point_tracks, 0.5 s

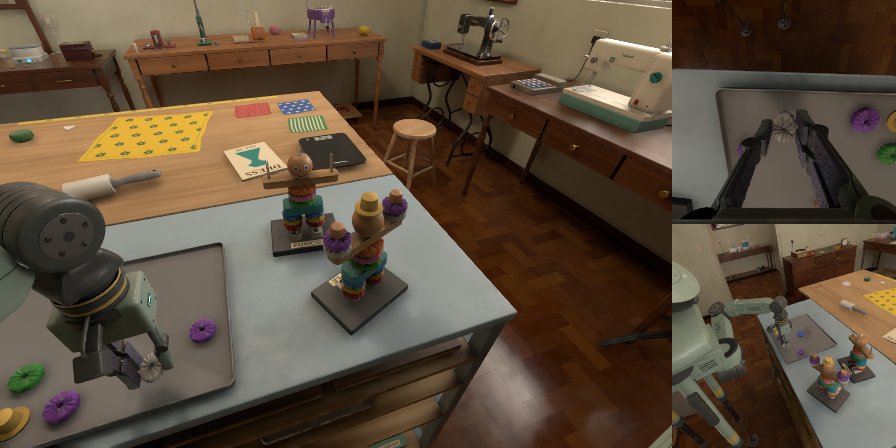R -257 190 437, 0 77 64, -94 22 -26, 30. Base. Camera 1338, 0 -77 -64
0: (107.5, 309.6, 0.360)
1: (167.3, 355.5, 0.444)
2: (127.8, 367.4, 0.431)
base: (0.000, 0.000, 0.000)

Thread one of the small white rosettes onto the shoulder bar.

0: (167.8, 191.4, 0.366)
1: (212.7, 255.7, 0.454)
2: (180.5, 270.6, 0.432)
